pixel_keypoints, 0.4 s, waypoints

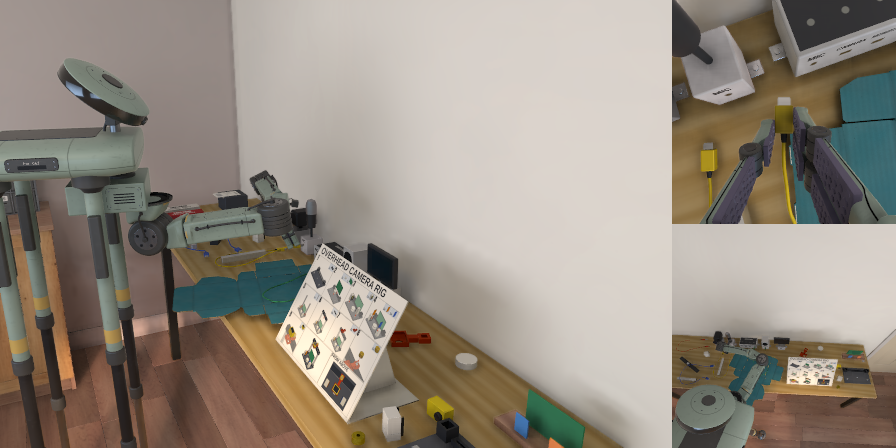R -160 63 2145, 40 84 36, 13 33 -93, 18. Base. Camera 796, 0 -95 -31

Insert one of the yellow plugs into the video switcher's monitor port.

R440484449455524451457527459 B500500500
